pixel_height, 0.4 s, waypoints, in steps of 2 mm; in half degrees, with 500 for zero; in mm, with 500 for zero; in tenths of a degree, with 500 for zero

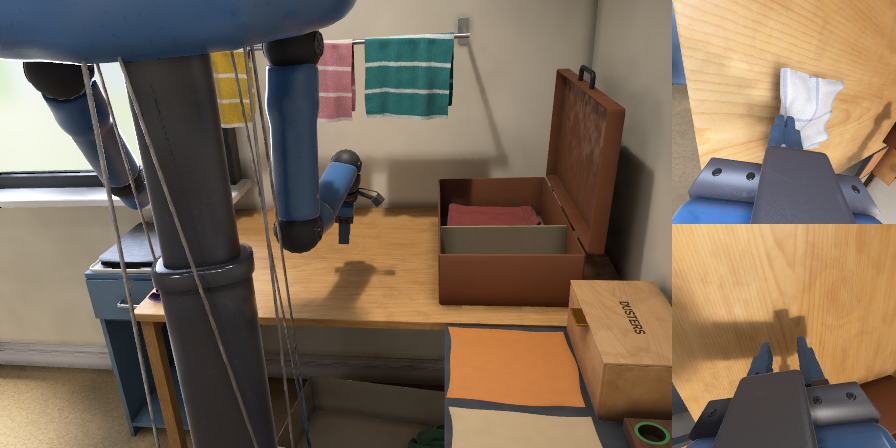R -25 634 1453, -8 96 25, 10 -24 97, 37. L -452 726 1595, 50 87 -3, 85 -50 -15, 3. Base. Camera 1516, -3 38 92, 100 8 0

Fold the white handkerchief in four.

R344234441 L204252396500500500524 B500500500
